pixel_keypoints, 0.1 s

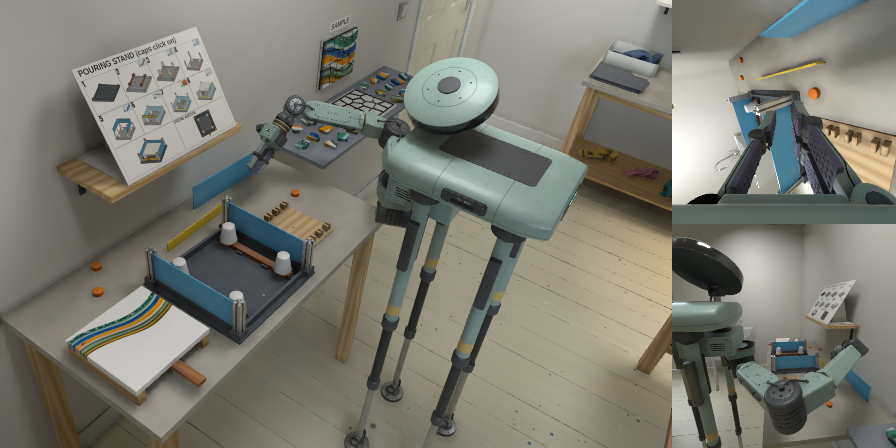R -275 -196 1961, -54 83 -14, 38 39 84, 20. Base. Camera 2085, 11 -78 -62

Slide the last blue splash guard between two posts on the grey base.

R436367509413403508420414506 B500500500
